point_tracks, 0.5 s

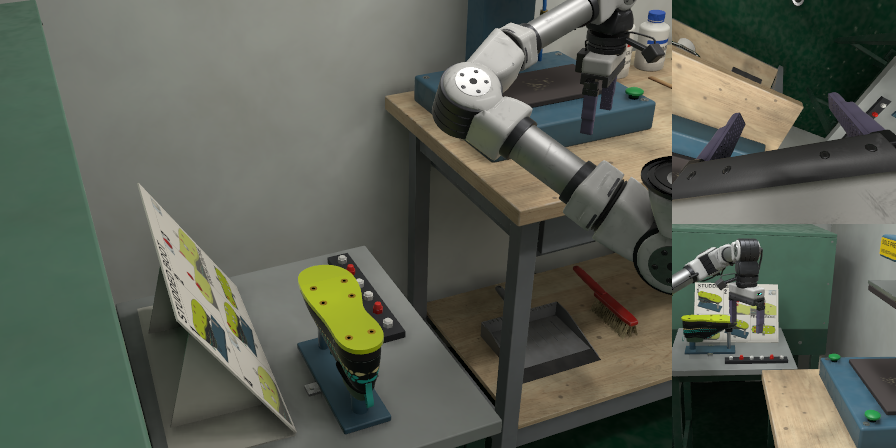R 465 -195 1484, 3 86 51, -51 45 -73, 110. Base. Camera 1717, -3 -86 -51
0: (605.0, 48.7, 1.422)
1: (606.1, 101.0, 1.531)
2: (585.4, 127.2, 1.437)
base: (0.000, 0.000, 0.000)

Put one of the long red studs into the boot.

0: (559.5, 77.7, 1.416)
1: (555.6, 133.8, 1.505)
2: (549.6, 149.7, 1.451)
